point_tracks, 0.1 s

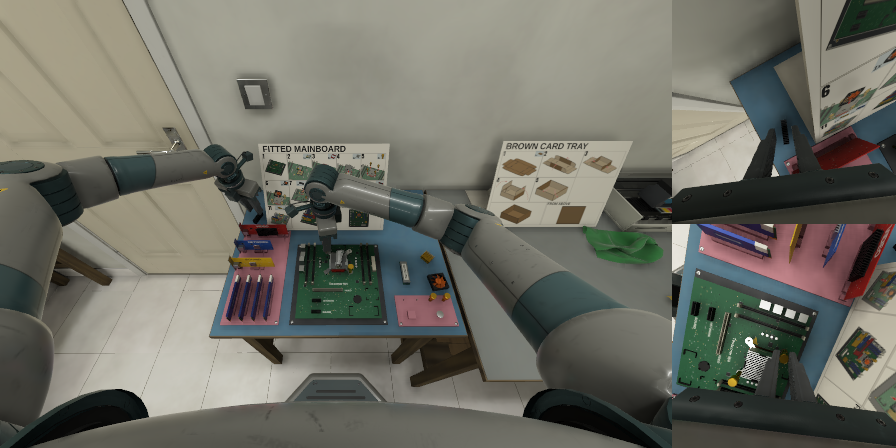R -31 65 772, 0 61 79, -18 -78 60, 17. L -294 -53 885, 7 44 89, 94 28 -21, 29. Base. Head 0 52. Camera 723, 0 -61 -79
0: (323.8, 220.0, 0.678)
1: (326.2, 248.5, 0.761)
2: (324.4, 238.9, 0.784)
10: (240.0, 189.6, 0.777)
11: (259.8, 210.1, 0.879)
12: (247.9, 206.5, 0.890)
base: (0.000, 0.000, 0.000)
head: (-0.001, 0.906)

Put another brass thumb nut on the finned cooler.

0: (323.7, 219.9, 0.678)
1: (330.5, 248.9, 0.760)
2: (320.3, 238.4, 0.785)
10: (240.1, 189.6, 0.777)
11: (259.8, 210.1, 0.880)
12: (248.0, 206.5, 0.890)
